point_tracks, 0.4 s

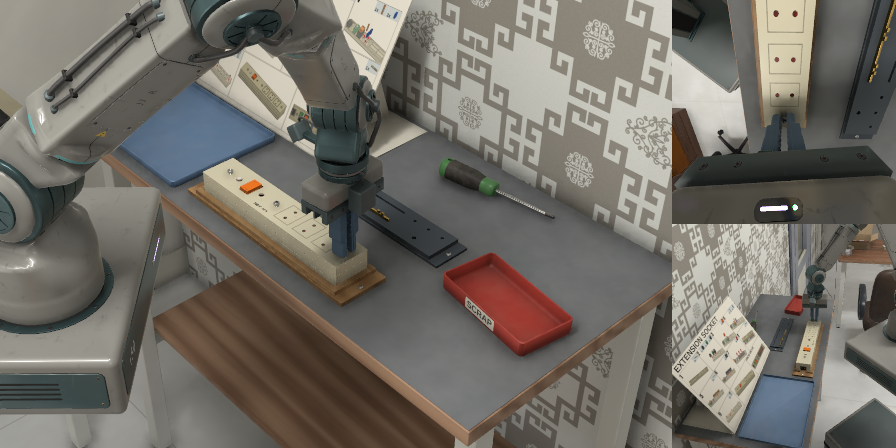R 11 28 1437, 2 80 60, 69 -44 58, 8. Base. Camera 951, -1 -80 -60
0: (341.6, 170.2, 1.366)
1: (336.1, 247.9, 1.429)
2: (349.9, 238.8, 1.445)
base: (0.000, 0.000, 0.000)

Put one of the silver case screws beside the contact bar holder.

0: (342.0, 169.6, 1.364)
1: (343.3, 247.6, 1.427)
2: (343.5, 238.6, 1.443)
